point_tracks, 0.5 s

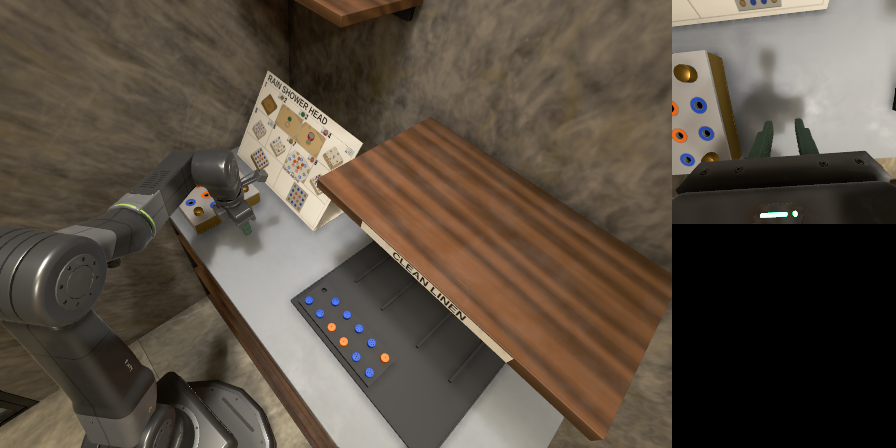R -247 4 870, 0 53 85, 66 64 -40, 31. Base. Camera 803, 10 -60 -79
0: (229.8, 197.8, 0.768)
1: (236.9, 218.6, 0.880)
2: (247.3, 230.8, 0.860)
base: (0.000, 0.000, 0.000)

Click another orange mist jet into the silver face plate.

0: (274.2, 236.7, 0.714)
1: (273.5, 255.3, 0.823)
2: (285.4, 269.4, 0.803)
